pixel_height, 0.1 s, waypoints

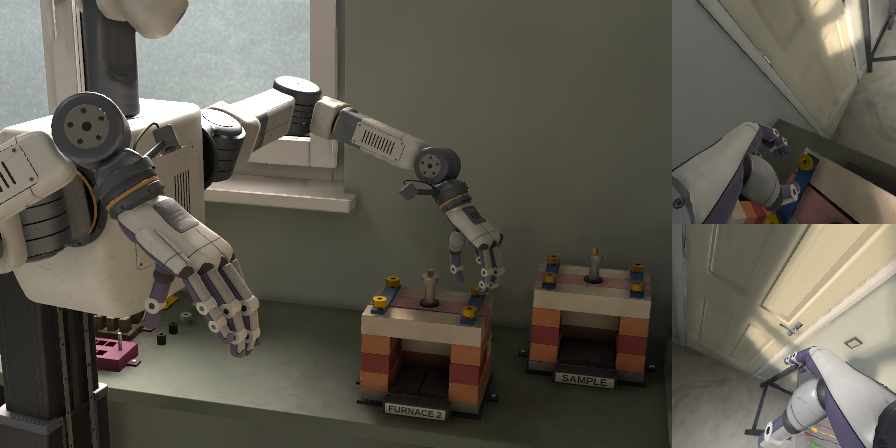R -136 404 938, 0 100 0, 91 0 -41, 96, tips 15 -12 123, 21 106 124, 4 106 125, -13 107 122, -28 104 102. L 251 646 1716, 0 100 1, -70 -1 72, 41, tips 15 -19 124, 24 -75 125, 7 -75 125, -10 -40 66, -21 -39 60. Base. Camera 896, 0 30 95, 100 0 0

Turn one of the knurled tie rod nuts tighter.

R198328490t500500500 L470282251500472500501t501500500m500499500r500499499l500500500 B500500500
